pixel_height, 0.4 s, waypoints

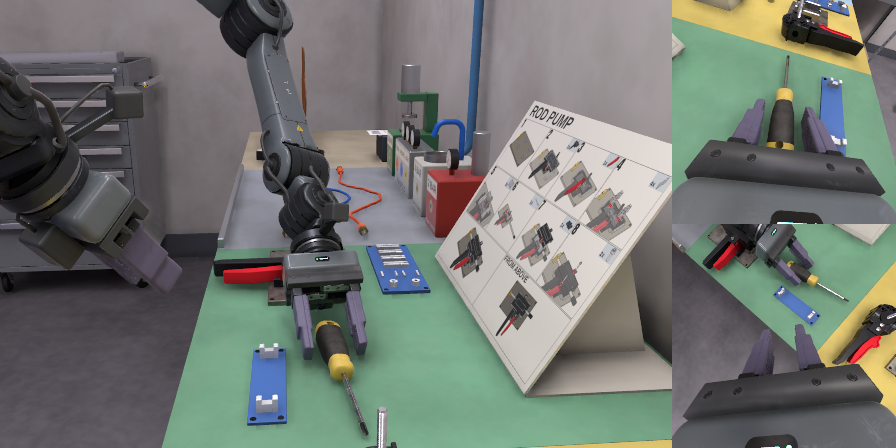R -172 218 542, 37 77 52, 82 0 -58, 32. L -3 364 672, 16 51 -84, -98 -1 -19, 52. Base. Camera 388, 0 31 95, 100 0 0

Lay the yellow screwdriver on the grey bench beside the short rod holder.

R148269170 L328267108 B500500500
